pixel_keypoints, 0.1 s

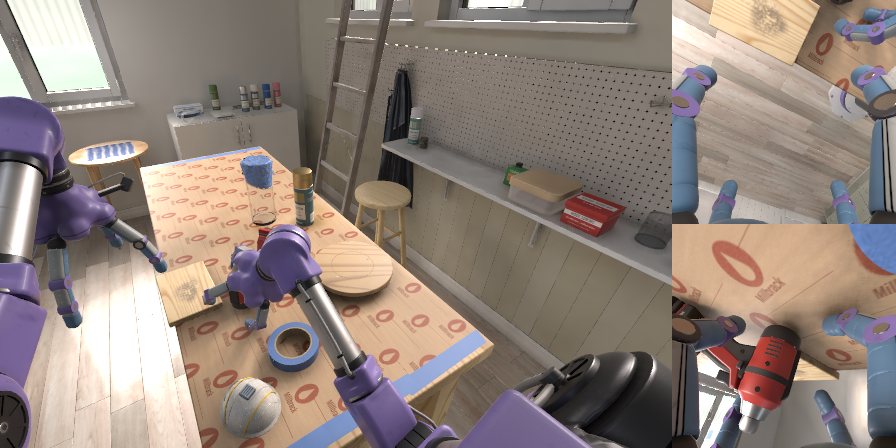R -228 168 795, -51 43 74, -79 9 -60, 125, tips 0 -73 179, 72 0 179, 0 72 179, -72 -1 179. L -452 94 616, 0 84 54, 97 -13 20, 195, tips 0 110 179, 110 0 179, 0 -110 179, -110 0 179. Camera 1551, 0 -84 -54

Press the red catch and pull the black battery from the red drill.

R420569494432583498371603491t500500500i501500500m500500500r504501500 L235493500
